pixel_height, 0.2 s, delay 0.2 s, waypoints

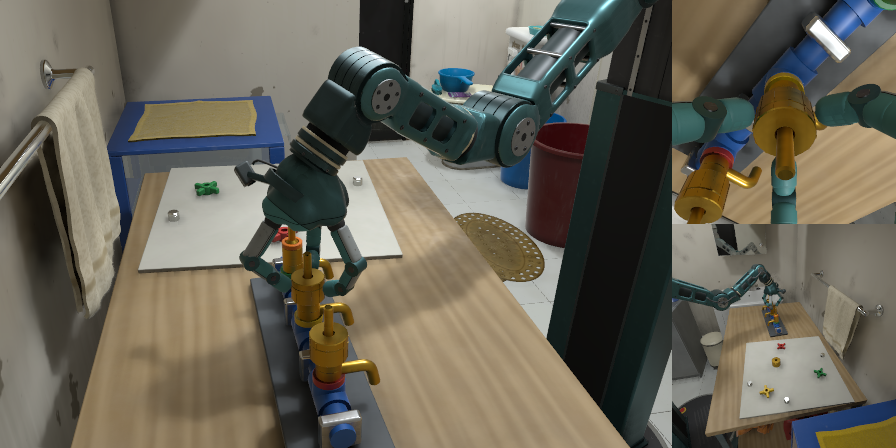R -32 396 608, 0 100 1, 91 0 42, 45, tips 0 -30 138, 27 16 141, -27 16 141. Base. Camera 504, 0 46 89, 100 0 0

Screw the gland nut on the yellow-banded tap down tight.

R307288101499495500493t500505496i492496492m508496492 B500500500
